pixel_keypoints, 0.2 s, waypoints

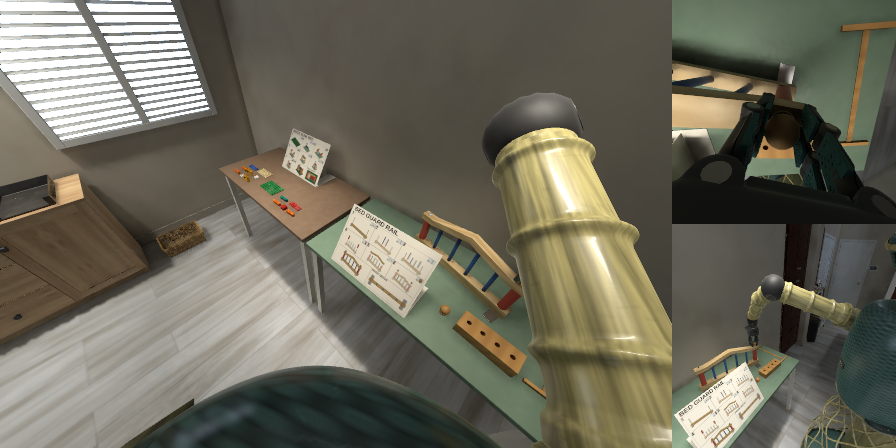R 661 195 768, 0 73 68, 40 62 -67, 34. Base. Camera 884, 0 -73 -68

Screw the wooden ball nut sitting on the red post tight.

R713551501681572506700595495 B500500500
